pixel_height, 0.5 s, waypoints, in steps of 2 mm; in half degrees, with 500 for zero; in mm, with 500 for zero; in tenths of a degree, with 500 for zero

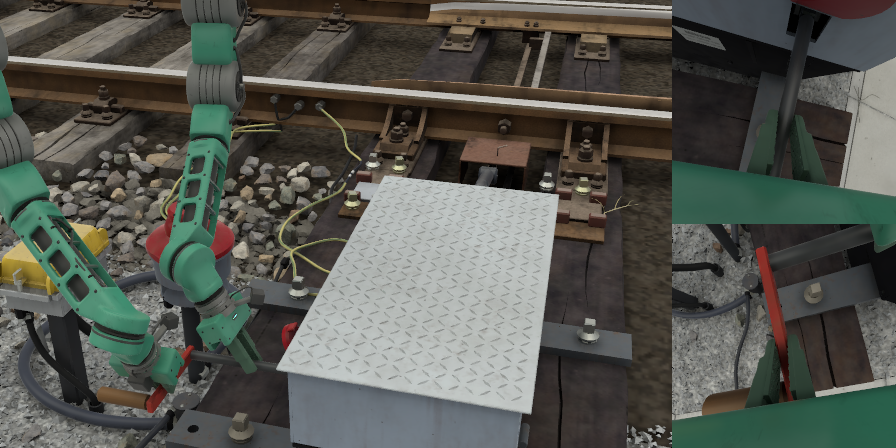R -315 992 1237, 15 87 47, 96 -1 -28, 12. L -158 989 1289, 47 87 -14, -28 0 -96, 17. Base. Camera 1305, 0 47 88, 100 1 0

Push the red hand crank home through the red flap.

R180389158500500501489 L268369159500501500483 B500500500
